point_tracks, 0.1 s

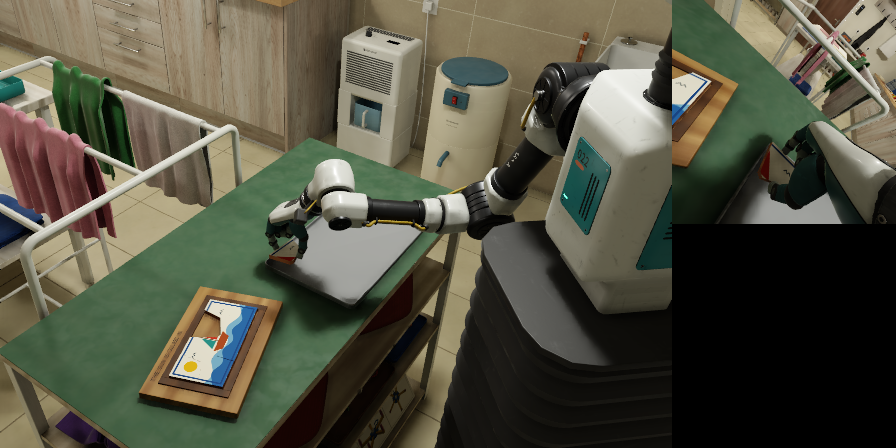R -105 55 1332, -1 81 59, -89 -27 36, 27, tips 15 18 124, 15 76 126, 7 44 65, -10 42 58, -21 41 53. Base. Camera 909, 4 -80 -60
0: (284.4, 202.5, 1.262)
1: (296.1, 251.5, 1.324)
2: (277.3, 245.2, 1.341)
3: (0.015, 0.018, 0.124)
4: (0.015, 0.076, 0.126)
5: (0.007, 0.044, 0.065)
6: (-0.010, 0.042, 0.058)
7: (-0.021, 0.041, 0.053)
base: (0.000, 0.000, 0.000)

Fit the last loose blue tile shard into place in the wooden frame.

0: (260.0, 219.0, 1.214)
1: (271.4, 267.1, 1.281)
2: (257.4, 263.9, 1.290)
3: (0.015, 0.024, 0.123)
4: (0.015, 0.070, 0.125)
6: (-0.010, 0.043, 0.057)
